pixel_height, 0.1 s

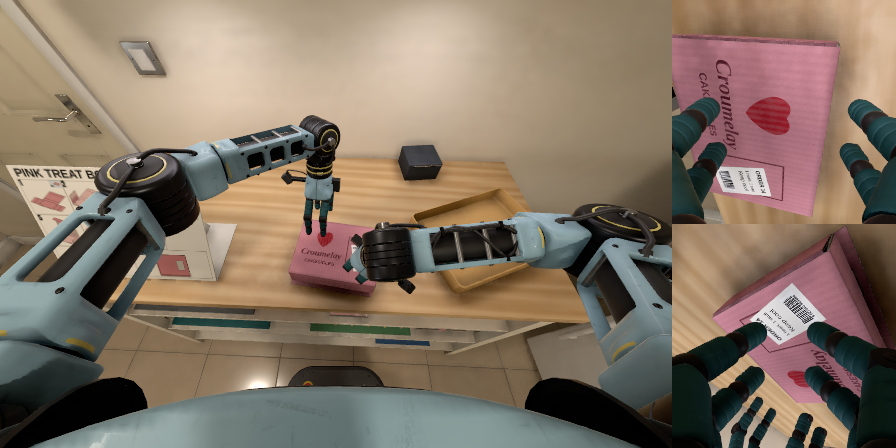R 70 487 253, -1 89 45, -68 32 -66, 27, tips 19 -19 131, 19 24 131, -19 24 131, -19 -23 131. L -43 504 379, -4 97 -23, 15 23 96, 87, tips 18 52 131, 19 -52 131, -19 -52 131, -19 52 131. Base. Head 0 54. Camera 616, 0 82 58, 100 0 0

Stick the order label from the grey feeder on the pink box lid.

R366258131514479488494t500503500i500495500m500495500r500505500 L320214109501502500499t500499500i500500500m500499500r500501500 B500500500
